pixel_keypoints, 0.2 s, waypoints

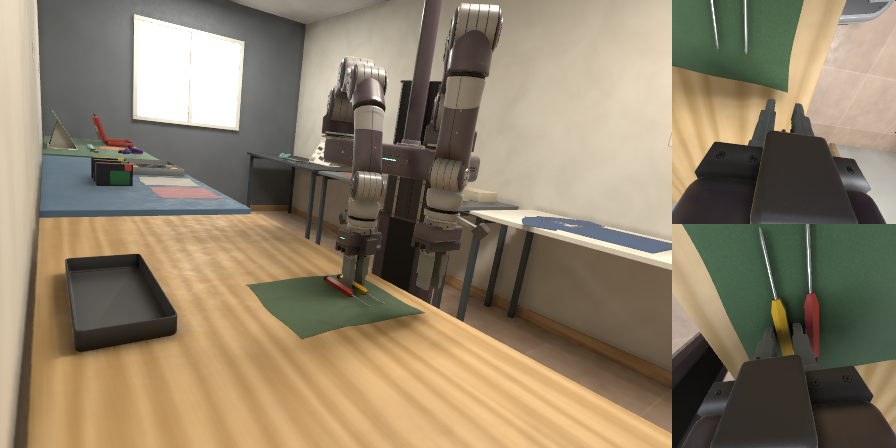R 41 134 929, -12 97 21, -81 2 -58, 26. L 194 120 829, -12 97 21, 82 -2 58, 26. Base. Camera 1145, 12 -97 -22

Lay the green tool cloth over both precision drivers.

R524497495525570495510573495 L602501500 B500500500
